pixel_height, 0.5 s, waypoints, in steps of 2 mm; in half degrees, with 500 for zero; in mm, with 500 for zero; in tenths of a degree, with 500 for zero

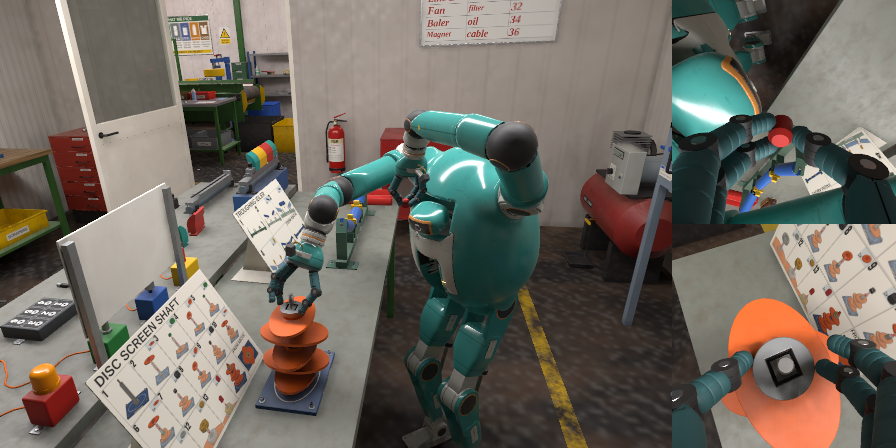R -128 567 894, -36 82 -45, -84 -7 53, 58, tips 0 -36 146, 12 44 147, -12 35 147. L 179 423 1181, -9 96 28, -95 0 -30, 11, tips 0 14 145, 12 -15 146, -12 -13 146. Base. Camera 1580, -1 38 92, 100 4 0

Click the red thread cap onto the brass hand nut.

R288276536500500500513t500492500i500500500m500508500 L404199579500500500489t500486495i500512496m500511496 B500500500
